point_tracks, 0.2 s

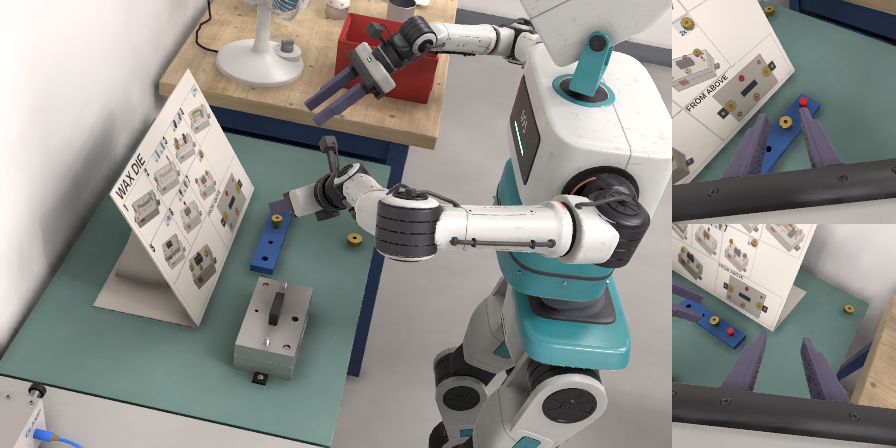R -42 -233 1820, -80 57 16, -31 -63 71, 48. L -97 -38 1707, -51 10 86, 81 -29 51, 42. Base. Camera 1150, 13 -77 -63
0: (361.5, 75.4, 1.801)
1: (319.6, 119.3, 1.796)
2: (310.1, 101.6, 1.844)
10: (315.0, 195.5, 1.604)
11: (298.1, 199.0, 1.723)
12: (271.4, 207.8, 1.691)
base: (0.000, 0.000, 0.000)

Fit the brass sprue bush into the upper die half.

0: (361.6, 75.6, 1.801)
1: (319.6, 119.4, 1.796)
2: (310.1, 101.8, 1.844)
10: (311.7, 199.5, 1.619)
11: (295.2, 202.6, 1.737)
12: (268.6, 211.4, 1.706)
